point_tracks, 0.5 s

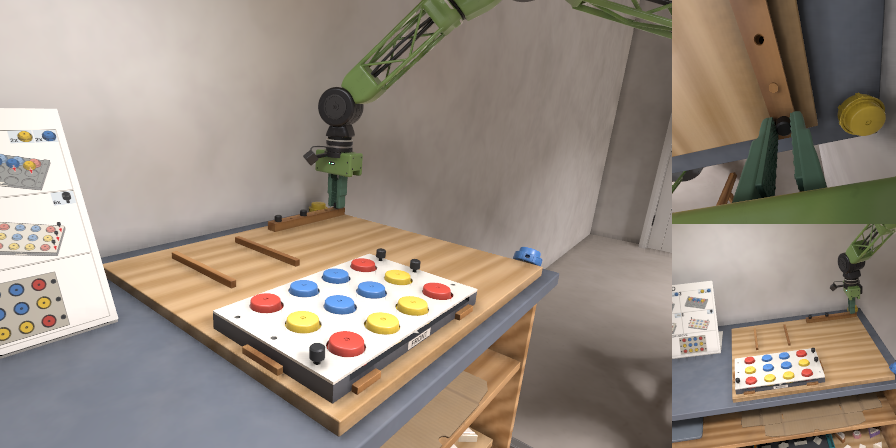R 1 -39 1100, -5 96 27, -75 -21 63, 15. Base. Camera 301, 5 -96 -28
0: (337.7, 158.4, 1.067)
1: (340.8, 208.6, 1.088)
2: (330.0, 205.9, 1.111)
base: (0.000, 0.000, 0.000)

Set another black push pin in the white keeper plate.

0: (338.0, 154.3, 1.064)
1: (339.7, 204.4, 1.088)
2: (331.6, 202.4, 1.105)
